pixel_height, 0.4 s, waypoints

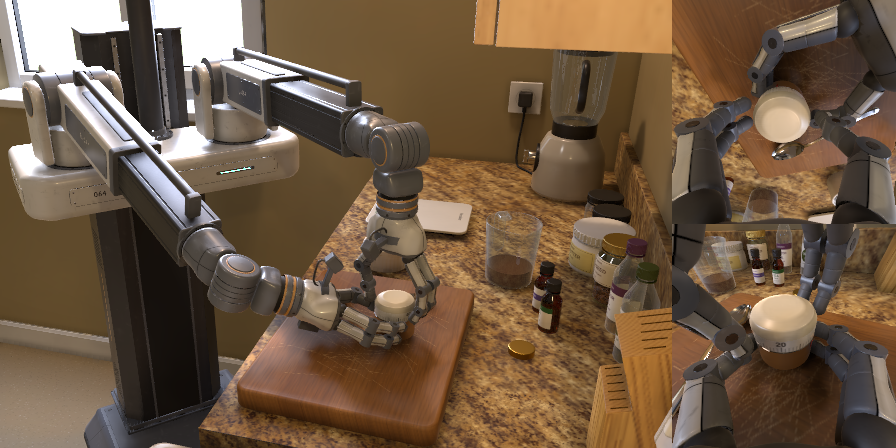R 80 553 903, 93 34 15, 16 -1 -99, 55, tips 0 -36 145, 12 37 146, -12 36 146. L 87 522 904, 0 100 1, -79 0 61, 70, tips 0 43 145, 12 -43 147, -12 -43 146. Camera 606, 0 40 92, 100 0 0

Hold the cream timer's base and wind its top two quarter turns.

R388319053500500500486t500503500i500497500m500498500 L393295094500500500515t500510500i500493499m500494500
